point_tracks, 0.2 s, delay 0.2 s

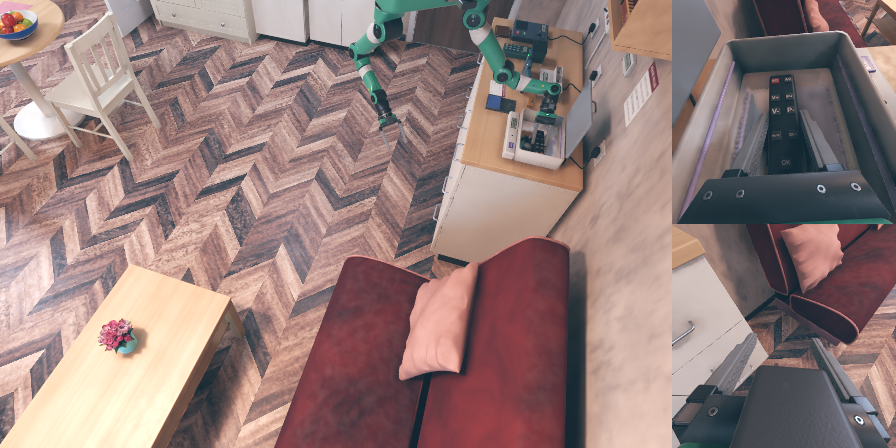R 298 -390 2027, 38 92 9, -92 38 -7, 80. L 944 -378 1931, -22 97 5, -96 -23 15, 45. Base. Camera 2269, 1 -58 -82
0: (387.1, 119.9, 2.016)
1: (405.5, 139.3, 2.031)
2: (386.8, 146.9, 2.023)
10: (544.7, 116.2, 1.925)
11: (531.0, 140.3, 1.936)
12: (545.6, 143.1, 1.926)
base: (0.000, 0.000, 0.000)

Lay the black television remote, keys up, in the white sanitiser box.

0: (387.1, 119.9, 2.016)
1: (405.4, 139.3, 2.031)
2: (386.8, 146.9, 2.023)
10: (544.5, 116.7, 1.927)
11: (528.7, 140.4, 1.940)
12: (547.5, 144.0, 1.927)
